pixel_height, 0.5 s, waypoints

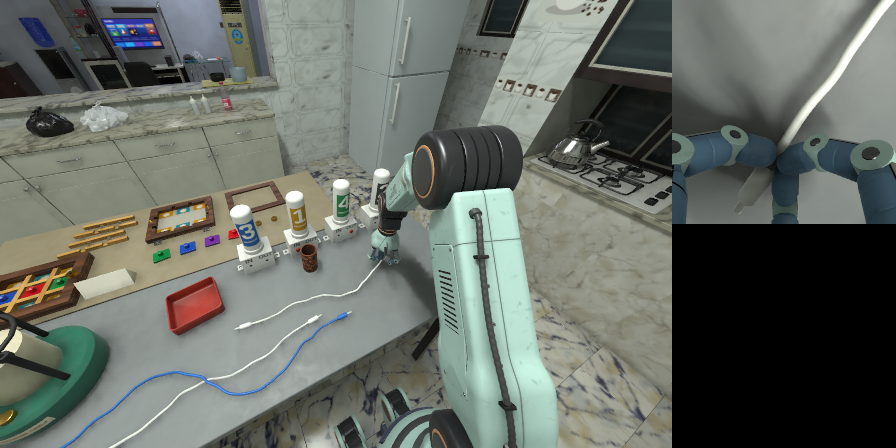R 163 651 507, 0 100 0, -79 0 61, 3, tips 0 -15 132, 2 2 132, -8 6 131. Base. Camera 678, 0 68 73, 100 0 0

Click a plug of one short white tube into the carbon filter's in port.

R388247042500427499513t500521484i474484470m522487476 B500500500
